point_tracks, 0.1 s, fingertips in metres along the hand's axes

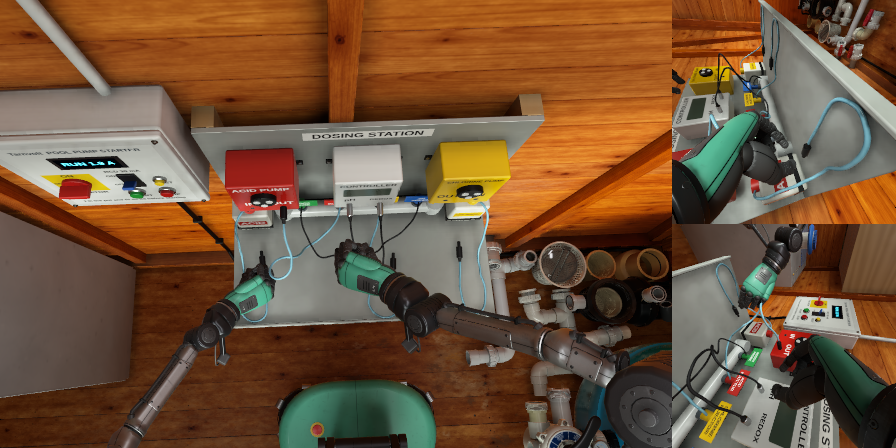R 37 49 917, -4 -57 82, -100 4 -2, 11, tips 15 29 124, 15 65 125, 7 44 74, -10 40 66, -22 39 60. L -184 111 1109, -12 -57 81, -99 14 -4, 10, tips 15 -29 124, 16 -64 125, 6 -44 74, -10 -40 66, -21 -39 59. Camera 1156, 1 -26 -97
0: (358.9, 290.9, 0.818)
1: (362.0, 247.8, 0.917)
2: (345.9, 248.4, 0.916)
3 thumb: (0.015, 0.029, 0.124)
4 index: (0.015, 0.065, 0.125)
5 middle: (0.007, 0.044, 0.074)
6 ring: (-0.010, 0.040, 0.066)
7 little: (-0.022, 0.039, 0.060)
10: (255.2, 307.3, 1.011)
11: (249.8, 271.6, 1.108)
12: (262.6, 269.8, 1.110)
13 thumb: (0.015, -0.029, 0.124)
14 index: (0.016, -0.064, 0.125)
15 middle: (0.006, -0.044, 0.074)
16 ring: (-0.010, -0.040, 0.066)
17 little: (-0.021, -0.039, 0.059)

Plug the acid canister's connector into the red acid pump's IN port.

0: (358.8, 291.0, 0.818)
1: (361.9, 247.9, 0.917)
2: (345.8, 248.5, 0.916)
3 thumb: (0.015, 0.028, 0.124)
4 index: (0.015, 0.064, 0.125)
7 little: (-0.021, 0.039, 0.059)
10: (257.7, 305.3, 1.021)
11: (252.2, 270.0, 1.118)
12: (264.9, 268.2, 1.119)
14 index: (0.015, -0.065, 0.125)
